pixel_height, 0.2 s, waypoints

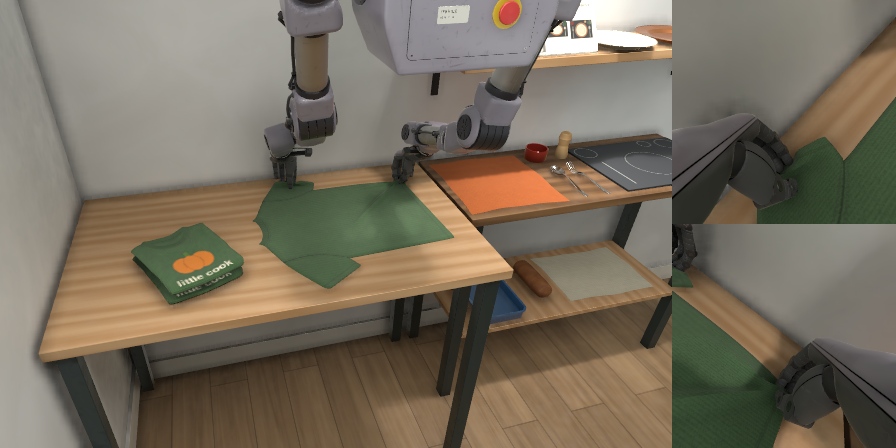R 207 741 1388, -10 99 -2, -39 -2 92, 0, tips 17 46 119, 22 60 124, 5 61 123, -12 60 122, -31 61 109. L -135 740 1372, 1 100 2, 0 2 -100, 17, tips 15 -31 124, 22 -63 125, 5 -62 125, -12 -61 122, -31 -62 109. Base. Camera 756, 0 55 84, 100 -1 0

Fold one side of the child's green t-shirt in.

R400181012499499500500t502514494i499487496m500493499r500497500l501498500 L290183012500500500488t500493500i500507500m500506500r500509500l502508500 B500501500
